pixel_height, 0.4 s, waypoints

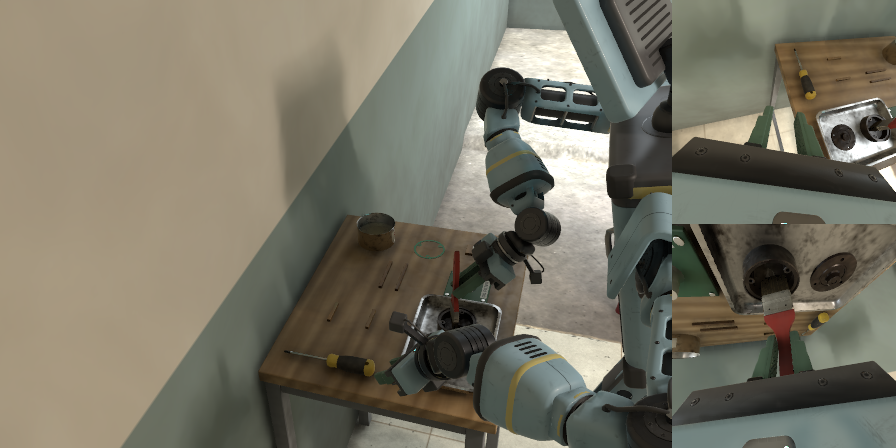R 195 931 1071, -71 70 0, 0 0 -100, 19. L 35 874 799, -51 70 49, 69 0 72, 30. Base. Camera 1053, -4 57 82, 100 7 0

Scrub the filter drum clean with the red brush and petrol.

R457286122500499500482 L389370179 B501499500
